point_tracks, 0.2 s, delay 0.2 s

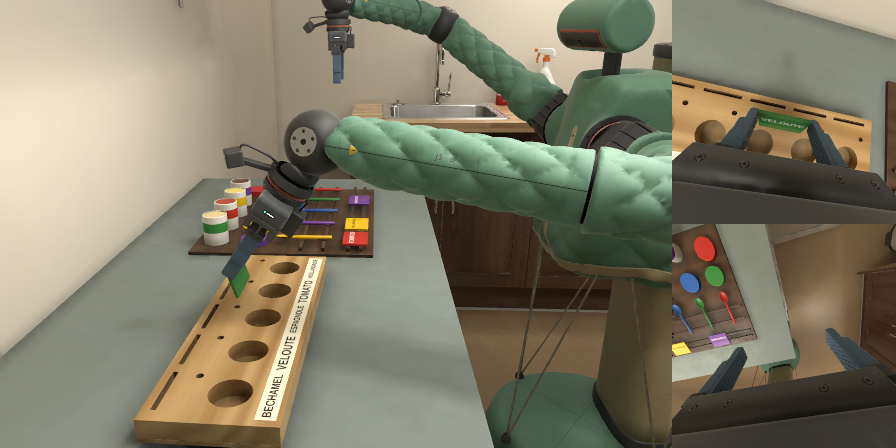R 7 -411 1554, 2 94 34, 7 -34 94, 110. L -142 50 811, -56 76 32, 8 -34 94, 69. Base. Camera 429, -1 -94 -34
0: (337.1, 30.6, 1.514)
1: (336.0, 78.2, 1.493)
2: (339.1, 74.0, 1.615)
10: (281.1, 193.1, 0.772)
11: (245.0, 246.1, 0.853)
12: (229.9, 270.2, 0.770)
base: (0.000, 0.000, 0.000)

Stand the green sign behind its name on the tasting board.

0: (337.1, 30.6, 1.514)
1: (336.1, 78.2, 1.493)
2: (339.2, 74.0, 1.616)
10: (267.4, 239.9, 0.697)
11: (212.7, 282.7, 0.768)
12: (194.3, 310.3, 0.694)
